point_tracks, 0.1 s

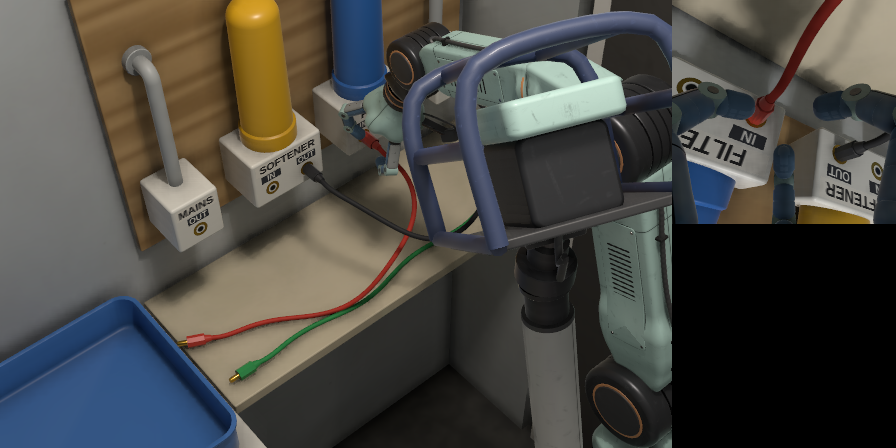R 64 -122 1587, -21 40 89, -78 48 -40, 47, tips 0 -32 134, 28 16 132, -27 15 133. Camera 1276, -6 -69 -72
0: (396.1, 105.2, 1.480)
1: (392.4, 134.7, 1.600)
2: (359.4, 154.0, 1.574)
3: (0.000, -0.032, 0.134)
4: (0.028, 0.016, 0.132)
5: (-0.027, 0.015, 0.133)

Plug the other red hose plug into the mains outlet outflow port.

0: (380.7, 107.5, 1.447)
1: (378.1, 137.6, 1.567)
2: (344.2, 157.2, 1.541)
3: (0.000, -0.031, 0.133)
4: (0.027, 0.016, 0.132)
5: (-0.027, 0.016, 0.133)
